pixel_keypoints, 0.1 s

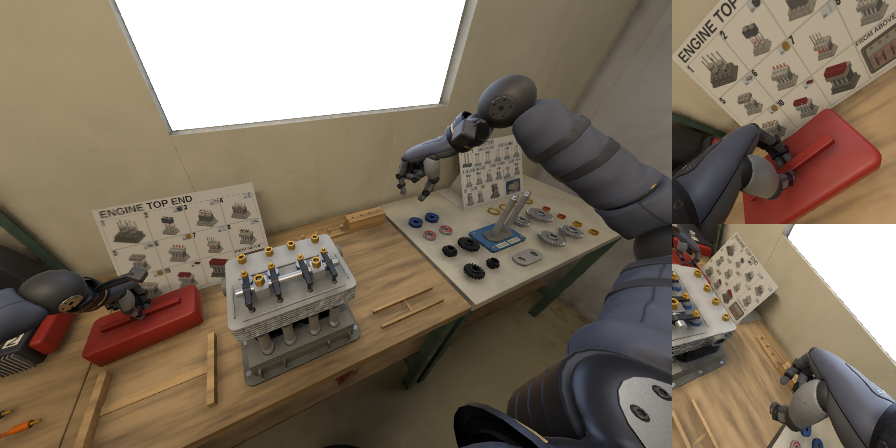R 176 -73 516, 1 78 63, -74 -42 53, 16, tips 15 25 125, 15 69 126, 6 44 74, -10 40 66, -22 39 59. L -492 222 565, 4 83 55, 43 48 -77, 10, tips 16 -35 124, 23 -61 125, 7 -61 126, -10 -41 57, -22 -41 52. Base. Head -23 39. Camera 619, 0 -78 -63

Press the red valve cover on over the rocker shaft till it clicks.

R589372499581454503570448495t500500500i500500500m500500500r500500500l500500500 L271565456300622468302613455t503475489i498512495m499514494r500499499l500500500 B500500500 E501500
